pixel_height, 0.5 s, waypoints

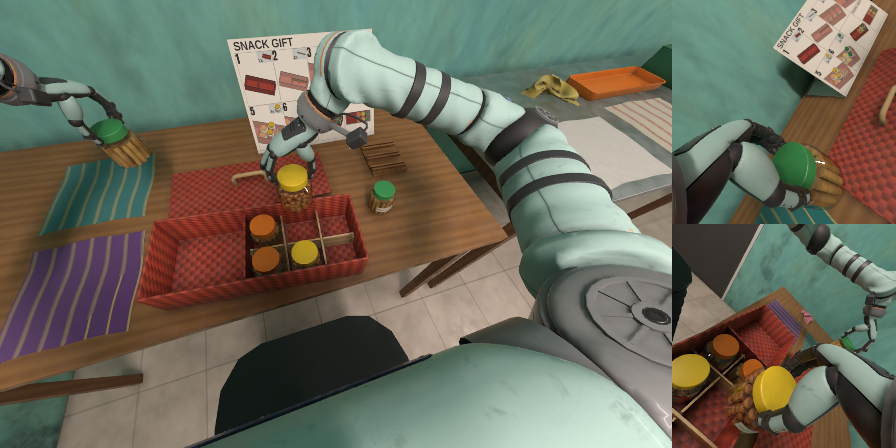R -69 326 297, 0 100 0, -98 0 -20, 51, tips 13 8 104, 18 72 105, 3 71 105. L -448 309 393, 0 100 0, -5 0 -100, 50, tips 12 -8 105, 18 -71 106, 3 -70 105. Base. Head -17 52. Camera 542, 4 86 51, 100 -4 0

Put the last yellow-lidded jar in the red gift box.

R295190190500500500485t500516498i499490500m500494499 L106128233500499500486t501477497i499513499m501509499 B500499500 E502500
